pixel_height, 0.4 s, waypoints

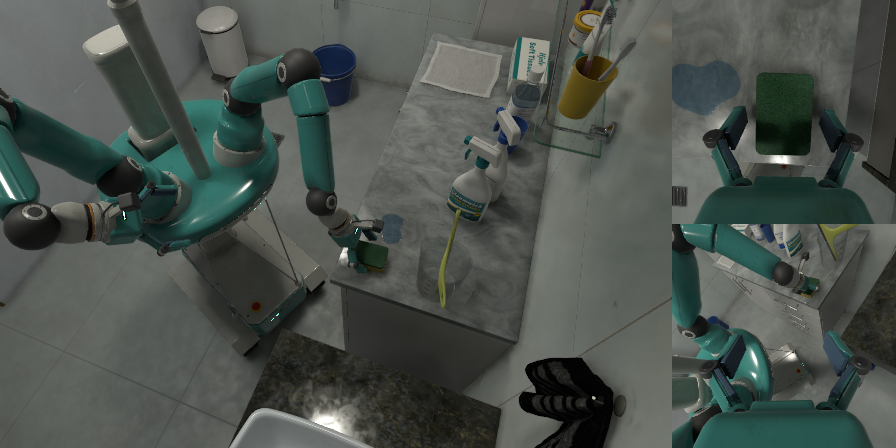R -313 674 445, 71 56 42, 28 32 -90, 96. L 47 1021 542, 47 87 -15, -31 1 -95, 90. Camera 1044, -3 85 53, 100 4 0

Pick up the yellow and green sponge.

R181216370 L367254023500500500460
